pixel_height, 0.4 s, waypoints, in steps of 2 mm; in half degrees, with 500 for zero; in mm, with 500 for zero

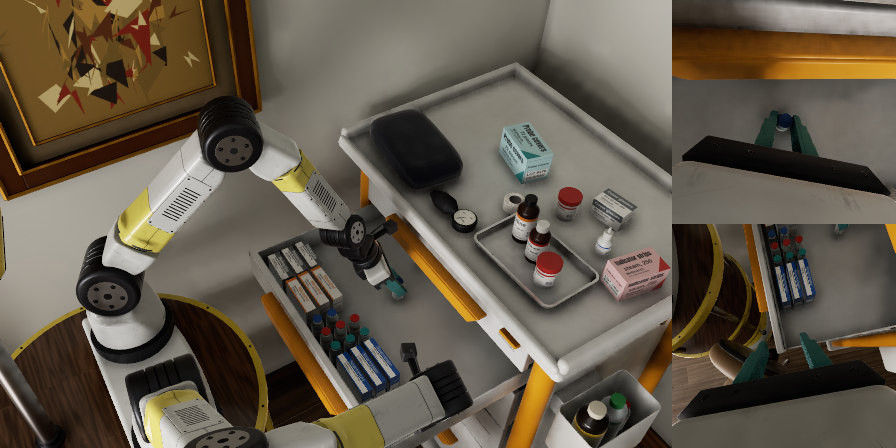R 84 1159 635, -21 91 36, 87 0 50, 55. L 122 1290 1035, 48 86 14, 26 1 -97, 24. Camera 2157, -1 72 69, 100 2 0

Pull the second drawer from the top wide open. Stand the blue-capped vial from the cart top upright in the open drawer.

R393413499500500500500 L397286430500500500531
